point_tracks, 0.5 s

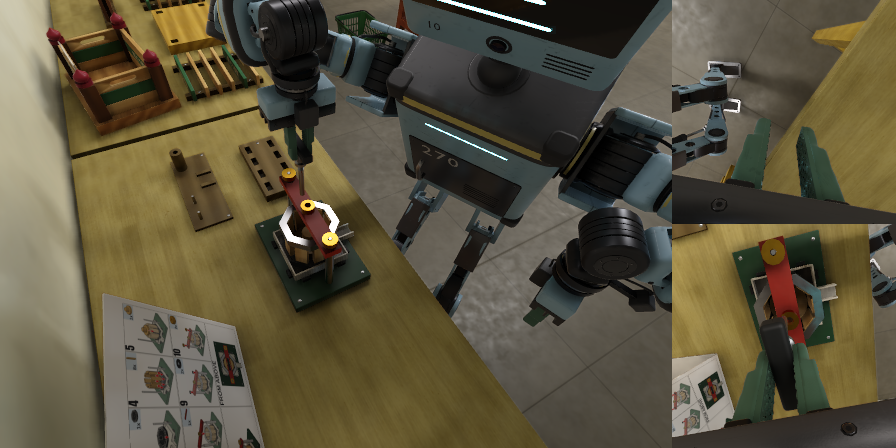R -63 -130 643, -3 61 79, 89 -35 31, 17. L 346 152 634, -3 61 79, -68 56 -46, 24. Base. Camera 1566, 3 -61 -79
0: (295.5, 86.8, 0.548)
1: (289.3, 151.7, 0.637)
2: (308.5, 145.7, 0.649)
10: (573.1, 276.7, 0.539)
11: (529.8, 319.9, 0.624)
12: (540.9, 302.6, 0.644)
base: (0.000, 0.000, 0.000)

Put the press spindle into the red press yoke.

0: (302.1, 97.5, 0.554)
1: (299.2, 159.1, 0.646)
2: (310.2, 155.6, 0.653)
10: (573.2, 276.6, 0.539)
11: (529.8, 319.8, 0.624)
12: (540.9, 302.5, 0.644)
